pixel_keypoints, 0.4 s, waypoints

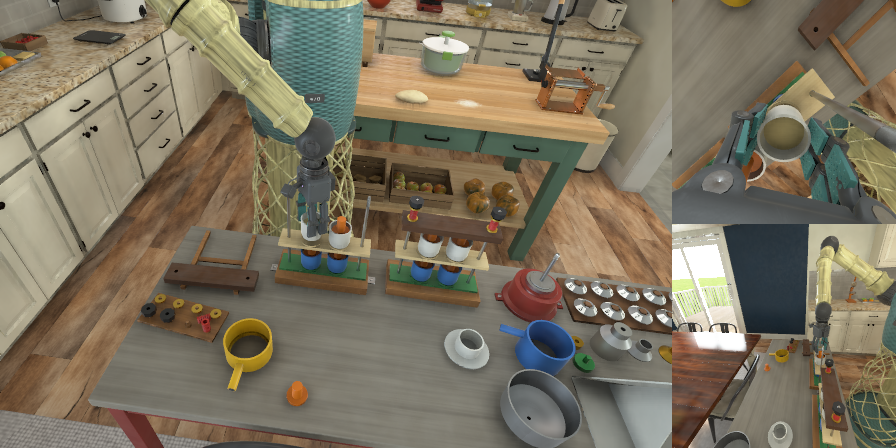R -59 -7 976, -6 75 66, -42 -62 66, 53. Camera 1674, 7 -75 -66

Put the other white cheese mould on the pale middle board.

R476440506480510509470485503
